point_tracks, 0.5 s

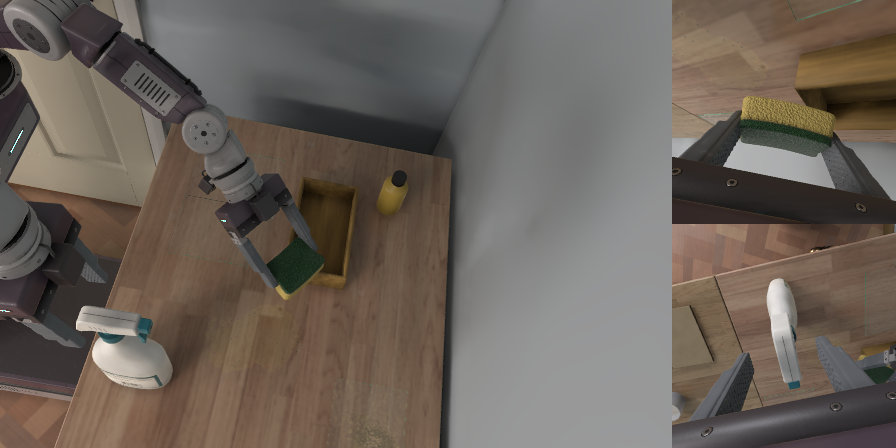R -298 97 662, 4 50 86, 12 -86 49, 70. L -77 64 947, 45 80 40, 67 -60 43, 84. Camera 960, 13 -48 -87
0: (30.0, 259.8, 0.558)
1: (68.6, 341.8, 0.639)
2: (94.7, 270.5, 0.684)
10: (252.8, 203.5, 0.899)
11: (310.5, 242.2, 0.969)
12: (267.0, 281.0, 0.924)

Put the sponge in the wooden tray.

0: (30.1, 259.7, 0.558)
1: (68.7, 341.8, 0.639)
2: (94.8, 270.5, 0.684)
10: (255.3, 201.3, 0.897)
11: (312.2, 237.9, 0.972)
12: (271.3, 277.8, 0.926)
